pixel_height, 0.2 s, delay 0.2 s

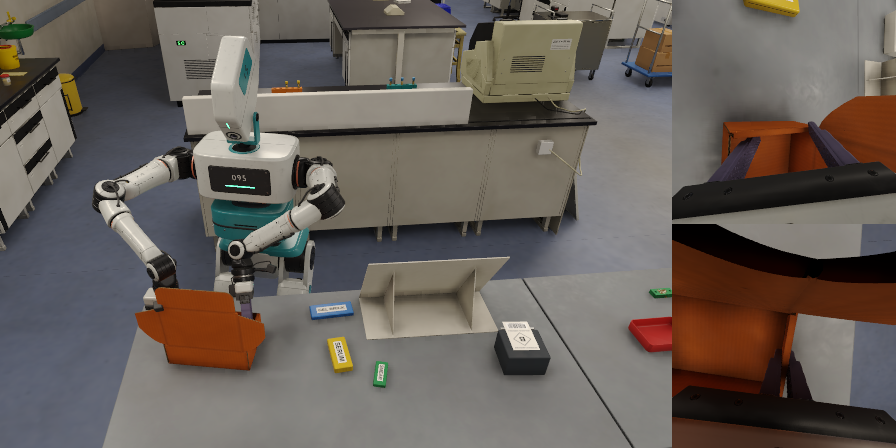R -472 1127 1093, 0 100 0, -100 0 9, 9. L -247 1098 1059, 10 83 -55, 13 -56 -82, 89. Base. Camera 1164, 0 55 83, 100 -1 0

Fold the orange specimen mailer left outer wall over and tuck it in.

R175335034500499501499 L250340048501501494499 B500500500
